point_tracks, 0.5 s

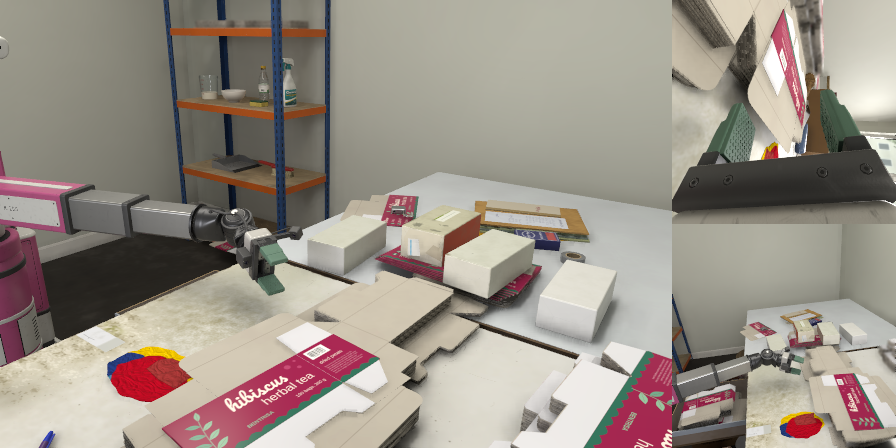R -124 103 1085, 53 52 -67, 13 -83 -54, 68. Camera 581, 1 -94 -34
0: (250.0, 241.5, 1.165)
1: (273.2, 289.4, 1.109)
2: (276.2, 256.1, 1.061)

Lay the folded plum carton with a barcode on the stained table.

0: (245.1, 247.5, 1.153)
1: (267.3, 295.5, 1.092)
2: (272.4, 260.6, 1.050)
